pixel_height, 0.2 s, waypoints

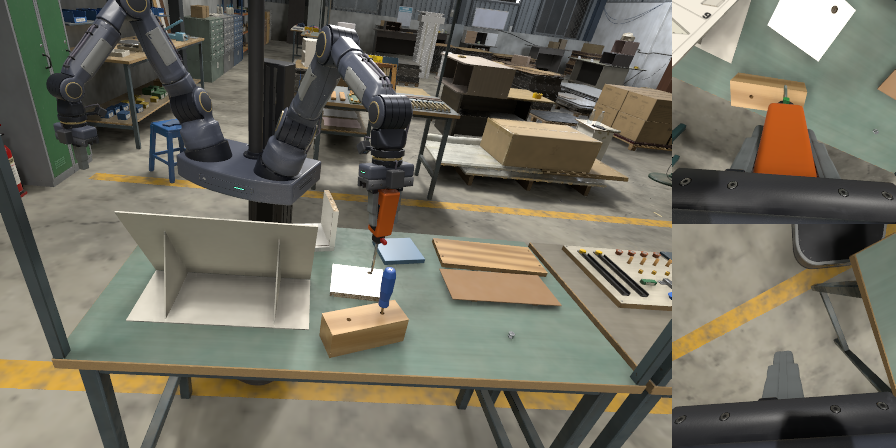R -709 500 1095, 0 100 0, 94 0 -34, 0. L 147 394 738, 8 98 -19, 91 0 42, 42. Base. Camera 682, 5 49 87, 99 -11 0

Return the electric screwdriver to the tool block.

R082164181 L382218288500500500490 B512513470
